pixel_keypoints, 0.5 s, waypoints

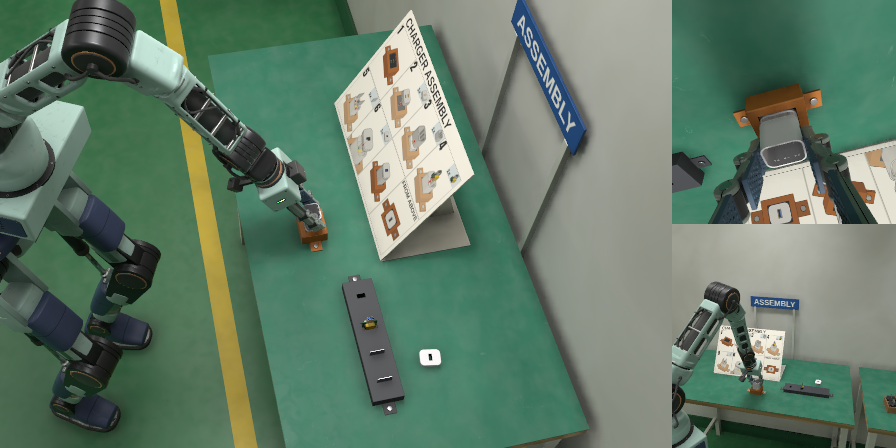R -47 -22 1714, 42 39 82, -22 -83 51, 39. Base. Camera 1508, 4 -53 -85

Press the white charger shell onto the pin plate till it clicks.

R448447504477491510475478498
